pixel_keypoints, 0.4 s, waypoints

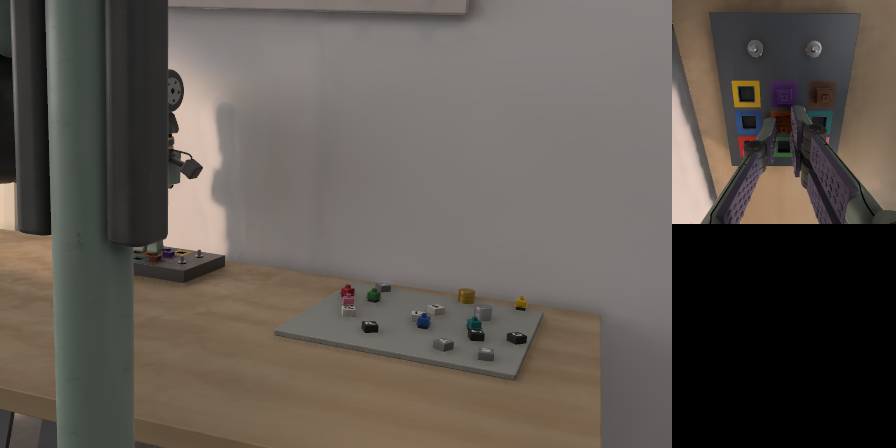R -303 27 1232, -6 98 18, -35 14 -92, 14. Base. Camera 1027, 6 -98 -18

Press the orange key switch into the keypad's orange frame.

R318423501321529496313532506 B500500500
